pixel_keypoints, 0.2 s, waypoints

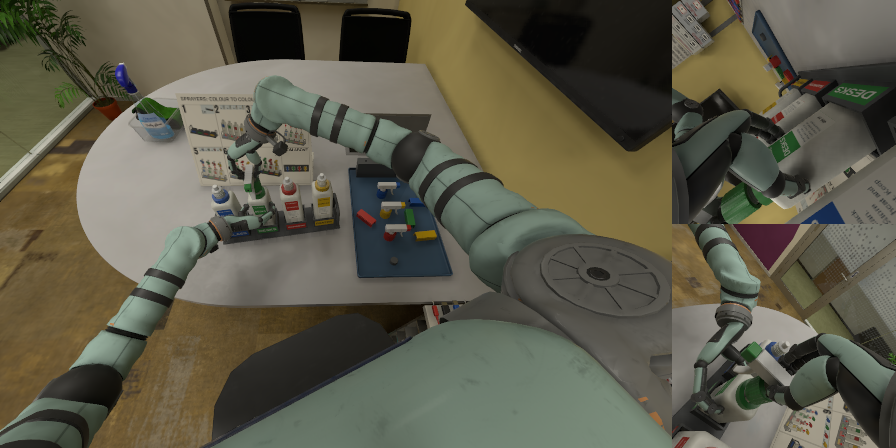R -214 -123 559, -3 53 85, -99 9 -9, 14, tips 13 27 104, 20 54 105, 5 54 105. L -220 -52 649, 12 -67 73, -99 -13 5, 50, tips 12 -8 104, 17 -71 105, 3 -71 105. Base. Head -24 53. Camera 650, 3 -54 -84

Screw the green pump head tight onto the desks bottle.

R397365503419426501410427504t501509497i500495500m500496498 L406517500414471500432474501t503462490i500524495m501512498 B500500500
